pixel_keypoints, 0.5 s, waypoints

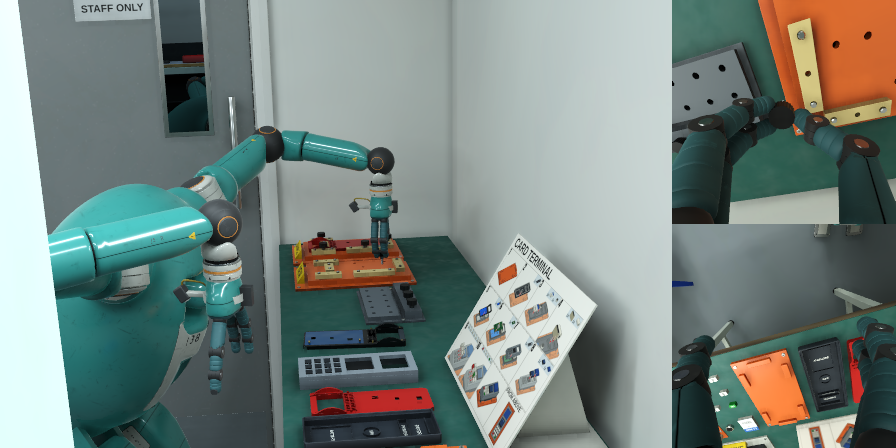R -171 223 1346, 4 96 27, 17 -27 95, 126, tips 0 -75 146, 12 74 147, -12 74 147. L 121 68 2183, 4 97 24, 24 -24 94, 14, tips 0 16 146, 12 -16 147, -12 -14 146. Base. Camera 720, -4 -97 -25

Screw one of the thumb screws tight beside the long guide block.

L536467513536532509539534516t500488495i500511496m500506498 B500500500
